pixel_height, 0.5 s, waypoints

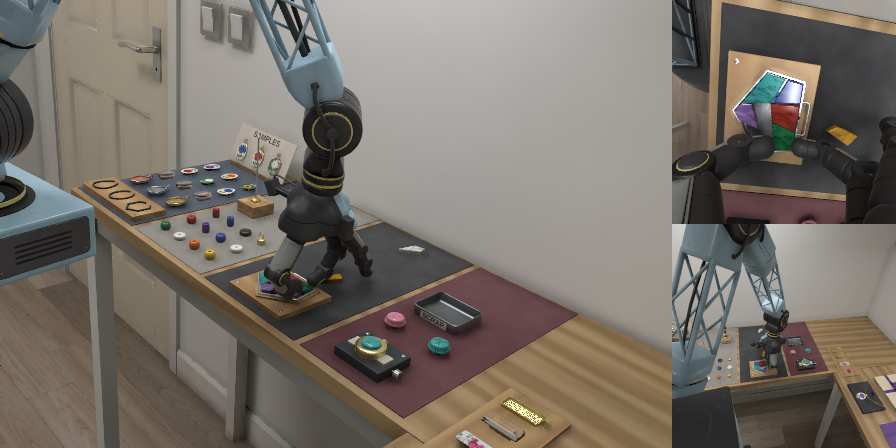R -2 519 951, -7 99 10, 66 -3 75, 17, tips 0 -22 158, 30 116 164, 0 18 160, -30 116 164. Base. Camera 539, 4 39 92, 100 -9 0

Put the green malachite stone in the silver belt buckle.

R304286020500499500505t500497500i500502499m500504500r500502499 B500500499
